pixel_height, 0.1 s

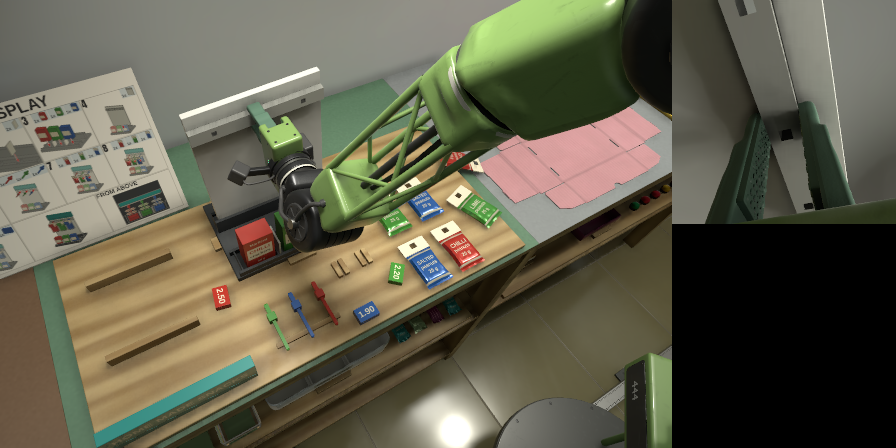R -112 507 575, -49 1 87, -4 -100 -2, 24. Base. Camera 806, 4 82 57, 100 -5 0

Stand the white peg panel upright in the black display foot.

R255113295500500502476 B500500500
